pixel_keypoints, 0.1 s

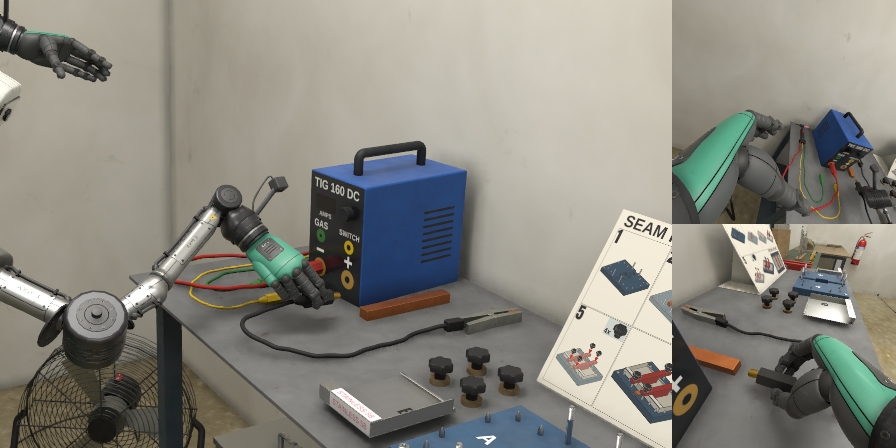R -40 127 1634, 46 76 46, 52 19 -83, 19, tips 15 30 124, 24 64 125, 6 65 125, -10 42 56, -22 42 51. L -499 -304 1850, 71 64 -29, -55 24 -80, 96, tips 15 12 123, 21 -106 124, 4 -106 125, -13 -107 122, -28 -104 102. Base. Camera 663, 4 -95 -30

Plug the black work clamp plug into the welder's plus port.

R447522520476594517483598525t502520493i498490497m500491496r499500500l500500500 L211217500 B500500500
